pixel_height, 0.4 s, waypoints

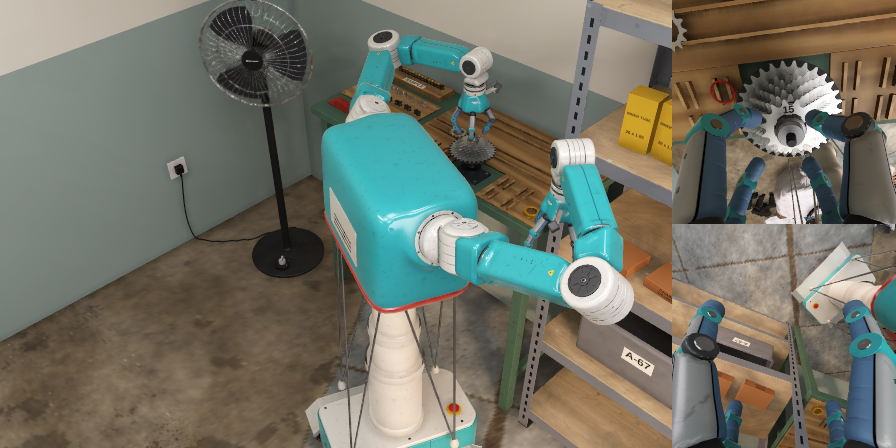R 396 1003 1112, 0 100 0, -31 0 95, 126, tips 0 -73 123, 72 0 123, 0 72 123, -72 0 123. L 317 1118 1731, 1 100 0, 98 -1 -20, 57, tips 0 34 123, 35 0 123, 0 -36 123, -35 0 123. Base. Camera 1263, -4 64 77, 100 7 0

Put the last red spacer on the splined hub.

R556240260500500500500i500500500r500500500 L453113155500532500491t500497500i496500500m500504500r504500500 B500500500
